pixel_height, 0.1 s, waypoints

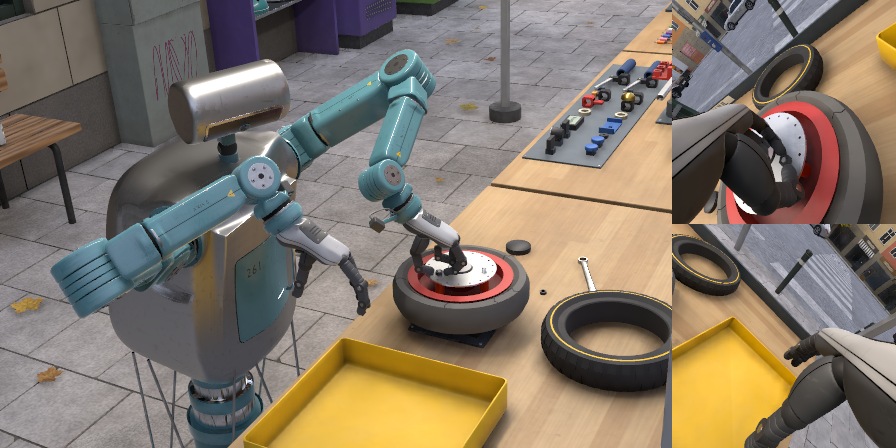R -68 754 1282, 0 100 0, 89 0 -45, 96, tips 15 -12 123, 21 106 124, 4 106 125. L 131 903 1587, 0 100 0, -99 0 17, 8, tips 18 -30 106, 18 -62 108, 7 -45 63. Base. Camera 1020, -3 44 90, 100 8 0

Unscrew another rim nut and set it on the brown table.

R329296265500500500500t500500500i500500500 L439275117500598500501t499502500i499498500m500502507 B500500500
